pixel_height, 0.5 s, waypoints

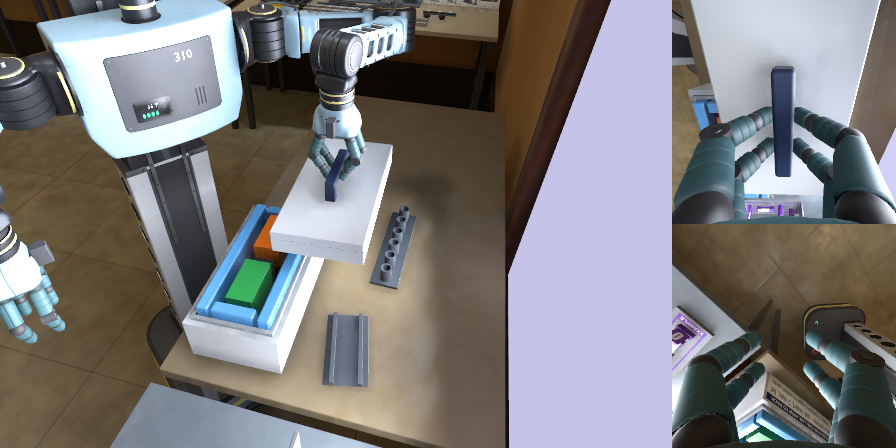R -435 545 409, 0 100 0, -55 0 83, 41, tips 19 -29 131, 19 29 131, -19 29 131, -19 -29 131. L 3 498 725, 1 100 1, 97 0 -25, 13, tips 18 14 130, 19 -15 131, -19 -15 131, -19 14 131. Base. Camera 735, 0 66 75, 100 0 0

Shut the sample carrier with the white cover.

R039315189500500500500i500500500m500500500r500500500 L265205230499500500487t500470481i500544464m500547460r500456464 B500500500
